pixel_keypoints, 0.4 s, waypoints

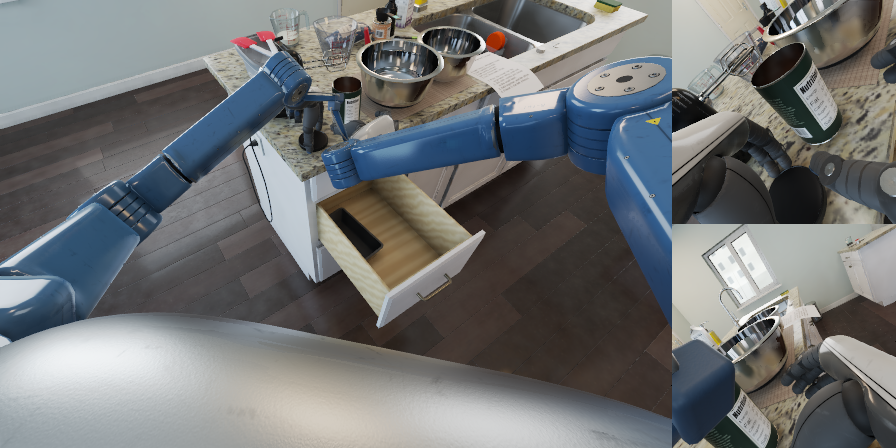R 62 -284 884, -29 -44 85, 95 -26 19, 111, tips 21 0 177, 30 133 178, 6 133 178, -18 134 173, -39 131 153. L -70 -265 944, 0 58 81, -11 81 -58, 81, tips 21 -14 177, 34 -117 178, 9 -116 178, -14 -57 86, -30 -58 77. Camera 1075, 0 -59 -81

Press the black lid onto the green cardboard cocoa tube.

R538360500498355499543341501t500499500i500500500m500500500r500500500l500503499 L473311497473381500478352495t500494500i500503500m500503500r499498497l500499498
